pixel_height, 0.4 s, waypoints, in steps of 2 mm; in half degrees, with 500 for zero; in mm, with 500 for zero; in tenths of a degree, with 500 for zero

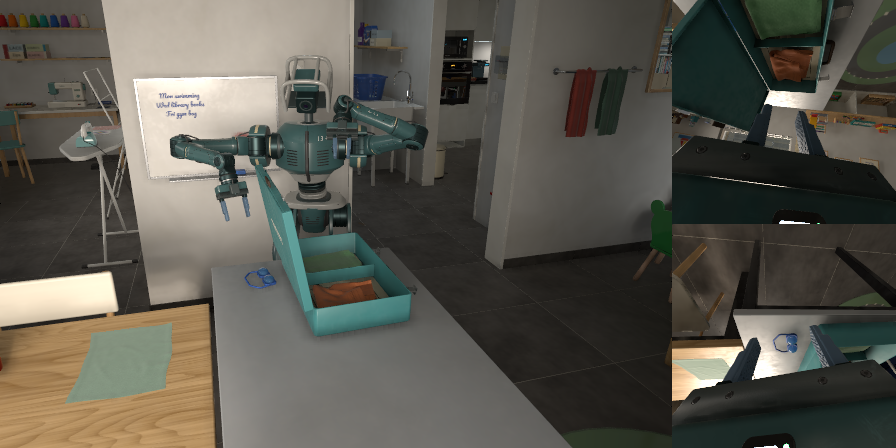R -366 616 1672, 23 90 -36, 84 0 54, 70. L 19 379 1645, -3 71 -70, 100 0 -4, 34. Base. Camera 1550, 0 36 93, 100 0 0

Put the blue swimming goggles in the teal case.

R237215467 L341154585 B504486512
